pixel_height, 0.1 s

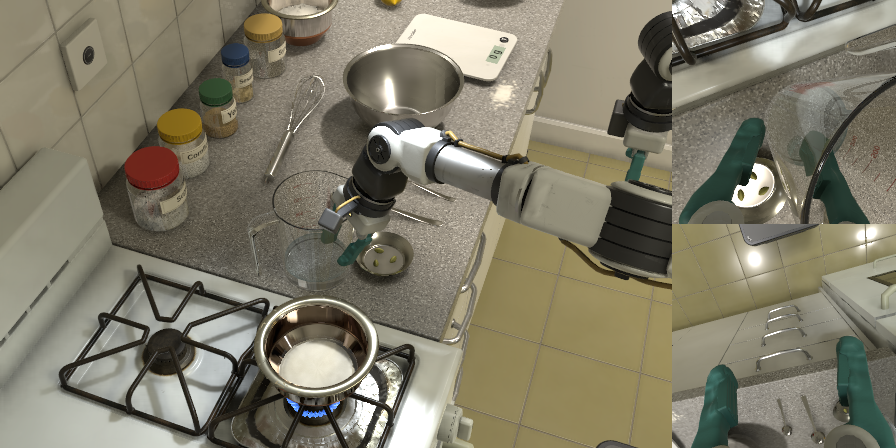R 382 733 804, 0 100 0, -36 0 -93, 72. L -6 850 785, -39 92 -3, -54 -21 82, 28. Camera 939, -1 72 70, 100 1 0

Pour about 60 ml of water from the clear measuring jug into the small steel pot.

R631170206 L338243092500500500500
